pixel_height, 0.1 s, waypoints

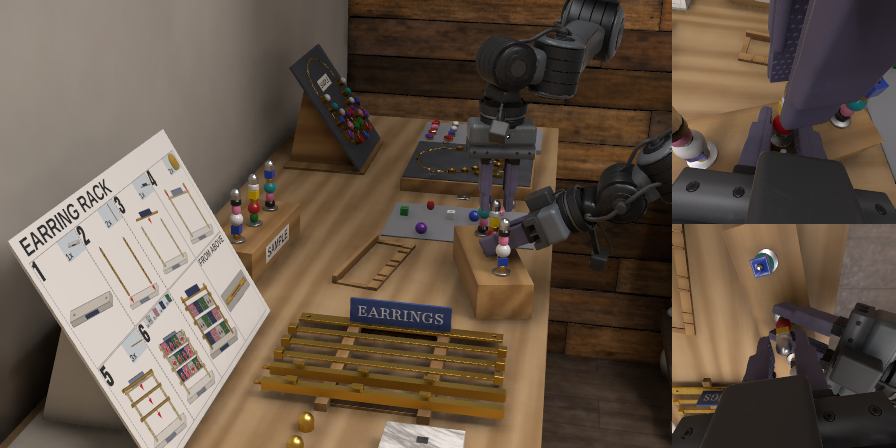R 244 515 1421, 0 100 0, 100 0 -3, 24. L 244 580 1422, -80 50 33, 38 0 92, 26. Base. Camera 655, 0 36 93, 100 -1 0

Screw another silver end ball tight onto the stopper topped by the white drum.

R495200140500419500500 L492241075500500500474 B500500500
